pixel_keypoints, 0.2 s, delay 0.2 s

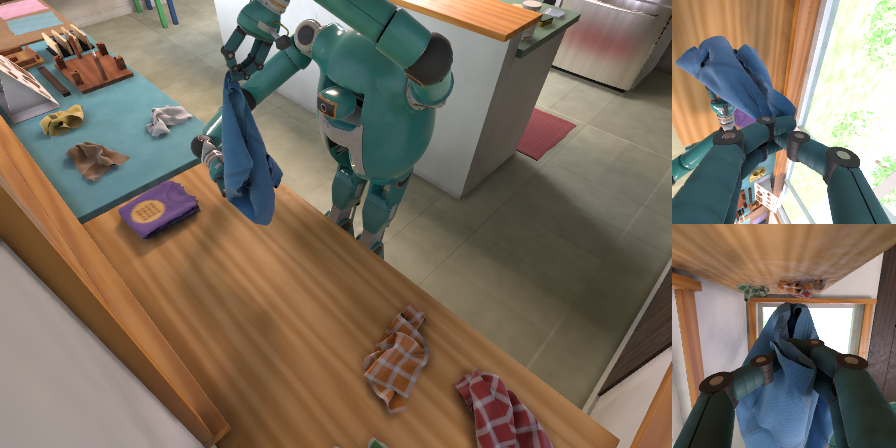R -257 -82 1137, 64 66 -39, 75 -45 49, 0, tips 0 -6 142, 12 8 144, -12 7 145. L -207 -305 812, -56 68 47, -56 11 -82, 0, tips 0 -2 140, 12 3 141, -12 -5 145. Base. Camera 1761, 0 -67 -74

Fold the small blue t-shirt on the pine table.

R385407487403449488411445495t500520488i500483492m500483492 L432206499399284500407287500t500484489i500511494m500519489
